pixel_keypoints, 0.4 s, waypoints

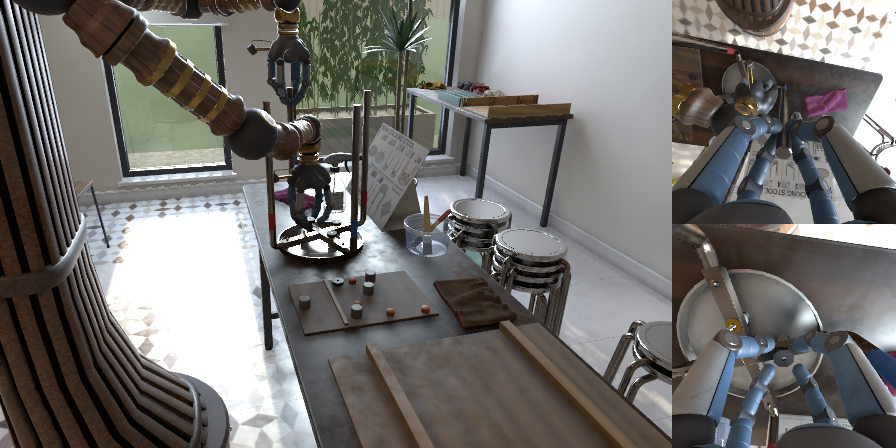R -82 -20 1571, 0 92 40, 40 -37 84, 44, tips 0 -32 179, 32 0 178, 0 32 179, -32 0 178. L -140 -379 1506, -1 92 40, -94 -15 30, 14, tips 0 16 179, 17 0 179, 0 -17 180, -17 0 179. Base. Camera 685, 1 -92 -40

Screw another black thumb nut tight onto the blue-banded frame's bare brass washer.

R473435500478495497470483502t500498501i501500500m500501500r500500500 L452250500450311499456313501t498488493i487500493m497518490r518500490 B500500500
